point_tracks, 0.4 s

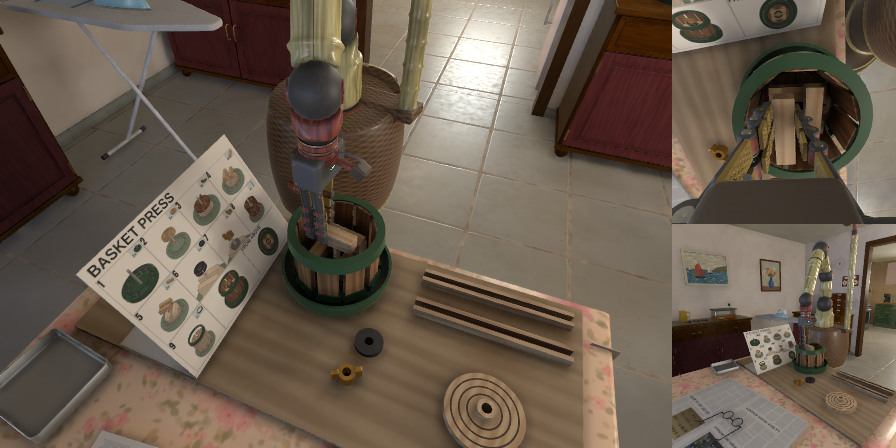R -27 2 777, 1 69 72, 49 -63 60, 26. Base. Camera 1519, 0 -70 -71
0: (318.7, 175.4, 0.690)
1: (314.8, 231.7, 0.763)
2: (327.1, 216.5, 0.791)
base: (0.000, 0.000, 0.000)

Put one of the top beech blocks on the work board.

0: (333.4, 172.5, 0.619)
1: (329.3, 233.0, 0.695)
2: (338.6, 218.7, 0.718)
